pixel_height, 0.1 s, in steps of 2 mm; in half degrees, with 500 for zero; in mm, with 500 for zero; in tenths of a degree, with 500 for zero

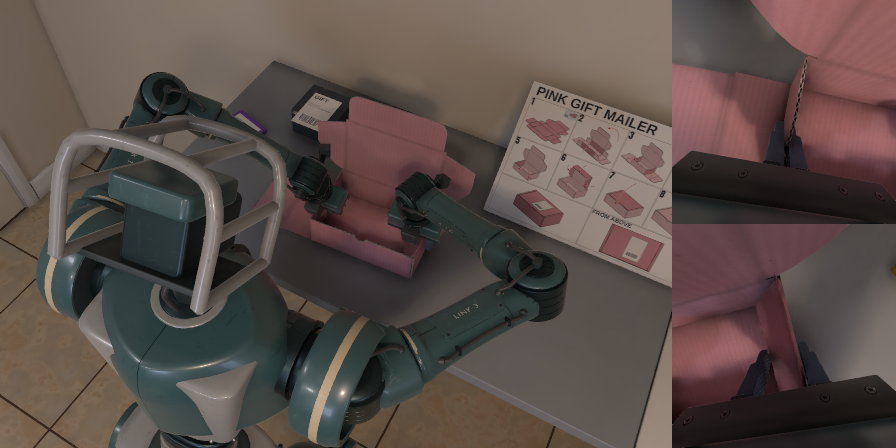R 173 1070 769, 13 97 19, 89 -3 -46, 41. L -17 1086 874, 19 91 36, 89 0 -45, 3. Base. Camera 1964, 0 80 60, 100 0 0

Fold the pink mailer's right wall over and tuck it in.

R420241443517500491485 L328209434499501500498 B500500500
